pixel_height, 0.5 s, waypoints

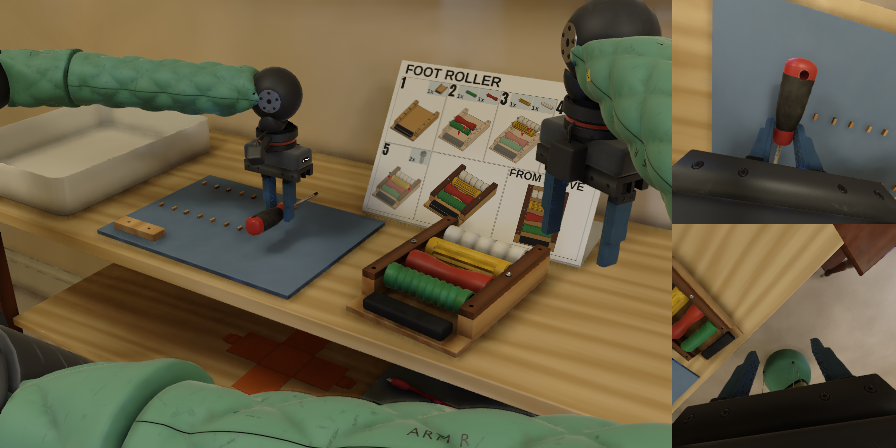R 258 362 703, 0 100 1, 47 1 -88, 72. L -99 547 1166, 0 100 -1, -85 0 53, 27. Base. Camera 611, 0 44 90, 100 0 0

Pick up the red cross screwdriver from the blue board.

R578237249500500499483 L275183120484465505473 B500500500
